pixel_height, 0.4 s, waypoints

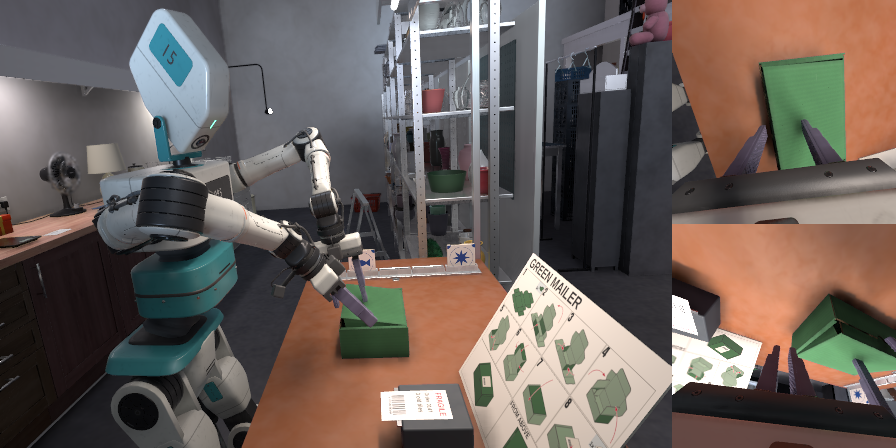R 36 420 868, 62 77 14, -23 1 97, 16. L 0 452 1048, 18 98 -2, 98 -18 -9, 64. Base. Camera 552, -2 23 97, 100 8 0

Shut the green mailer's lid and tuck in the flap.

R369326136476475500500 L350304085502500520501 B500500500
